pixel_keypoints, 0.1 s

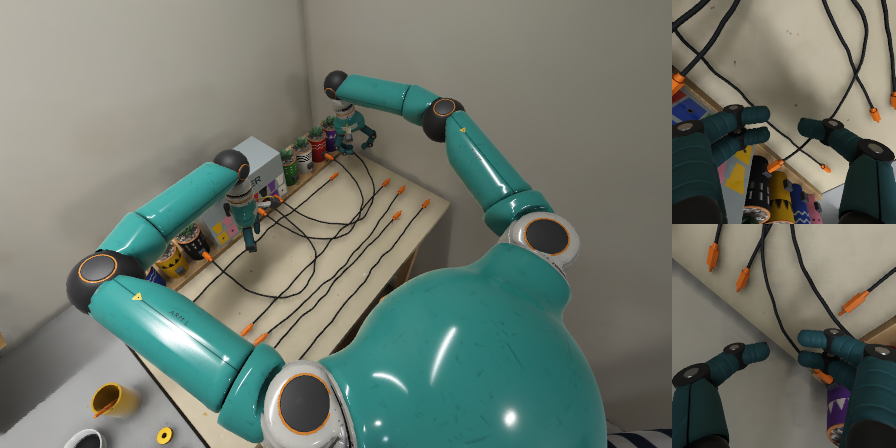R 70 -236 1019, 28 53 80, -96 19 21, 26, tips 0 -22 129, 12 20 131, -12 21 130. L -213 40 824, 0 67 75, 19 73 -65, 25, tips 0 22 129, 12 -21 130, -12 -21 130. Base. Camera 786, -2 -59 -81

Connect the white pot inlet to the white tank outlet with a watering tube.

R510344498527389497510392500t500499500i500500500m500500500 L391488476406546481403526480t500501500i500500500m500500500
